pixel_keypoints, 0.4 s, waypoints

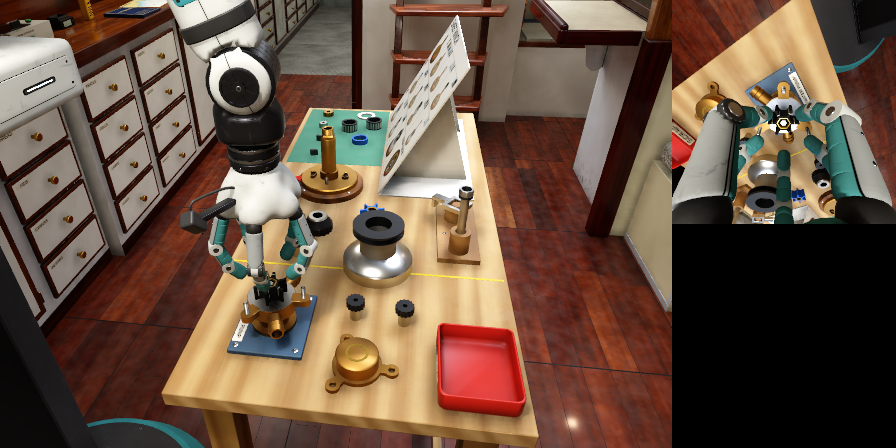R -91 53 670, 2 83 56, 4 -56 83, 54, tips 0 -35 147, 33 -11 147, 21 28 147, -20 28 147, -33 -11 147. Base. Camera 529, -2 -83 -56

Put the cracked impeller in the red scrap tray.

R425472528429612524437557527t500500500i500500500m500500500r500500500l500500500 B500500500
